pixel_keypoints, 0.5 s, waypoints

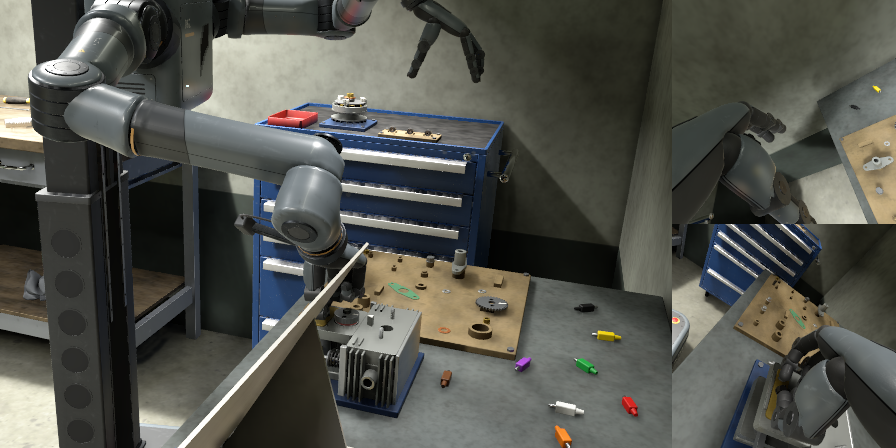R -11 124 1028, -4 93 37, 44 -31 84, 3, tips 17 33 107, 25 60 109, 6 44 74, -13 40 66. L 204 -283 1374, -4 95 32, -99 -7 7, 96, tips 17 13 122, 29 -106 123, 6 -107 125, -18 -107 121. Base. Camera 522, 4 -95 -32

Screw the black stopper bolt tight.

R496516501490638501492629499t500505500i499495500m500500500r500500500 L613175499 B500500500
